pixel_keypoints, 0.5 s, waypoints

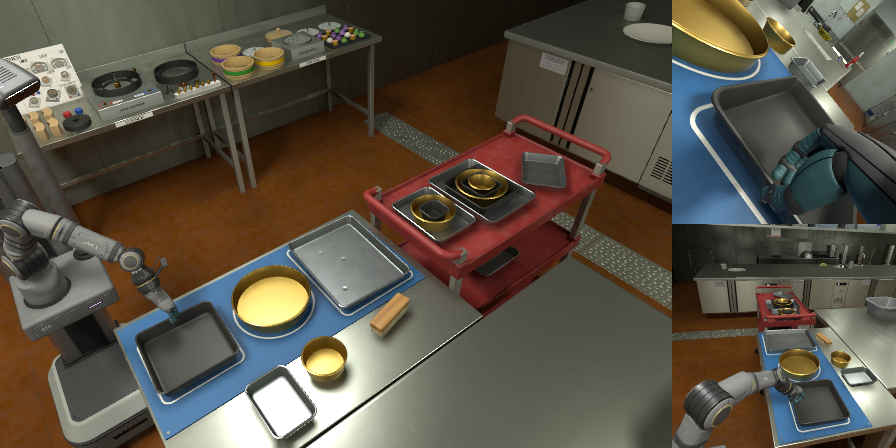R -493 283 1442, 4 74 67, 70 46 -54, 7, tips 14 25 105, 16 45 101, 4 44 97. Base. Camera 1990, -5 -75 -66

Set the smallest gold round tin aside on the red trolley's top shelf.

R309541432319579440325593430t498496499i501512504m499513507 B500500500
